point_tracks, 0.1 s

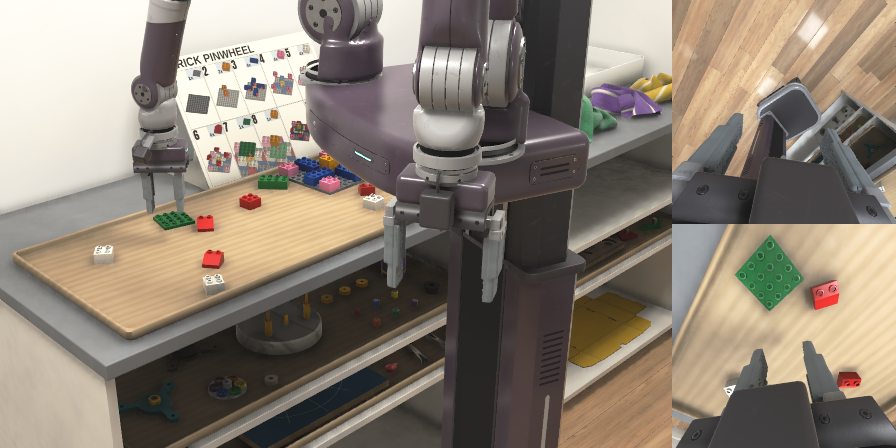R -320 -36 1740, 1 91 41, 100 -1 0, 44. L 115 61 1007, 1 92 39, -94 -13 32, 94. Base. Camera 742, -1 -92 -40
0: (158.7, 143.1, 1.691)
1: (147.3, 203.9, 1.740)
2: (181.7, 203.5, 1.740)
10: (445.3, 174.9, 0.959)
11: (390.4, 271.2, 1.025)
12: (493.0, 286.9, 0.988)
base: (0.000, 0.000, 0.000)

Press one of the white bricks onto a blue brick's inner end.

0: (127.5, 151.5, 1.654)
1: (115.9, 214.2, 1.699)
2: (151.5, 212.7, 1.705)
10: (445.4, 174.9, 0.960)
11: (390.5, 271.2, 1.025)
12: (493.0, 286.9, 0.989)
